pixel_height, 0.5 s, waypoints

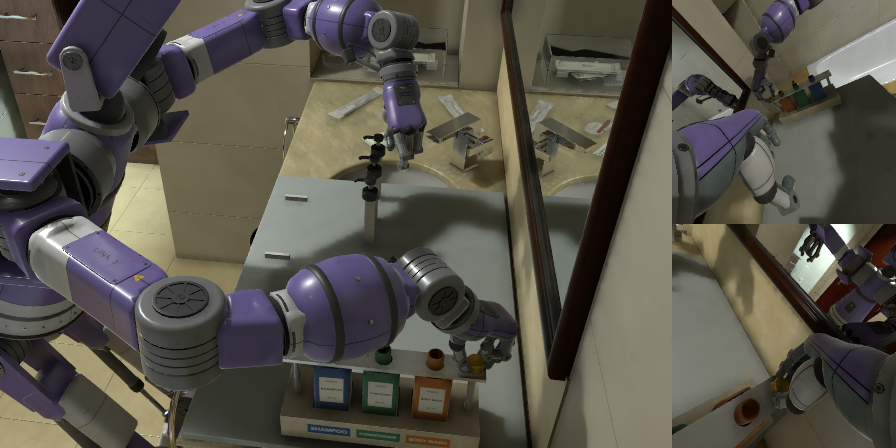R 197 746 664, 0 100 -1, 92 0 40, 18, tips 14 30 124, 24 64 125, 6 63 126, -10 40 63. L 105 644 1043, 0 100 1, -20 -1 98, 32, tips 16 -15 109, 16 -79 109, 6 -44 74, -10 -40 66. Base. Camera 921, 0 60 80, 100 0 0

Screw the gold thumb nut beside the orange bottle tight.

R475358177501583499485t501511497i499493498m500491497r500500496 L395159277500500500501t500500500i500500500m500500500r500500499 B499500500
